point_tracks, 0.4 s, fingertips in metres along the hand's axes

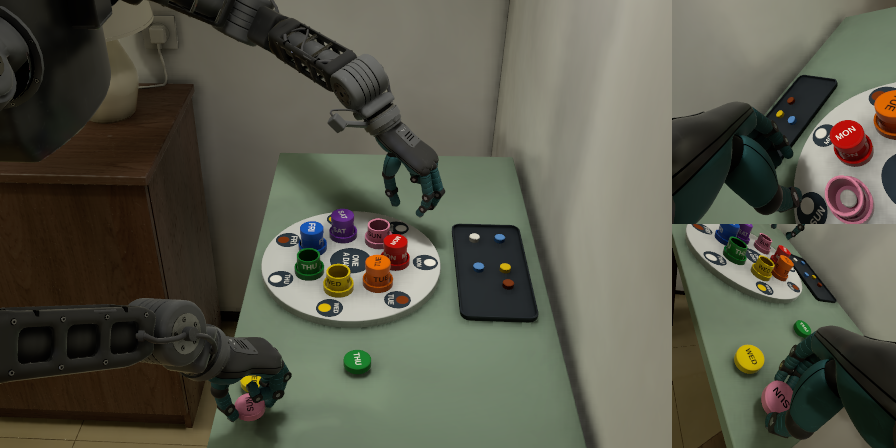R -112 234 1000, 1 82 57, 80 -34 49, 34, tips 15 21 124, 24 70 125, 6 70 126, -10 40 63. L 125 -35 1301, 1 82 57, -87 -27 41, 34, tips 15 -22 124, 24 -71 125, 6 -71 125, -10 -40 66. Base. Camera 799, -1 -82 -57
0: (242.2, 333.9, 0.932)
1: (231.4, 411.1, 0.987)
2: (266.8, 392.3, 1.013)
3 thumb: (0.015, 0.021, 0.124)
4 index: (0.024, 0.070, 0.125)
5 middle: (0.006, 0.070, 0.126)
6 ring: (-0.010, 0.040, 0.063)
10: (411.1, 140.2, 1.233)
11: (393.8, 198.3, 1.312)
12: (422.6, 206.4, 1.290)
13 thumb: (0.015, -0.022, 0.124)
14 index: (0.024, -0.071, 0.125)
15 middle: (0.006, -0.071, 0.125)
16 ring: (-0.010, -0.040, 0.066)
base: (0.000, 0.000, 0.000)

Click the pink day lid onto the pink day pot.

0: (241.1, 326.7, 0.924)
1: (235.2, 402.2, 0.983)
2: (261.1, 388.7, 1.002)
3 thumb: (0.015, 0.027, 0.123)
4 index: (0.023, 0.066, 0.124)
5 middle: (0.006, 0.066, 0.125)
6 ring: (-0.010, 0.040, 0.060)
10: (410.7, 140.5, 1.233)
11: (393.5, 198.5, 1.312)
12: (422.3, 206.6, 1.291)
15 middle: (0.006, -0.072, 0.125)
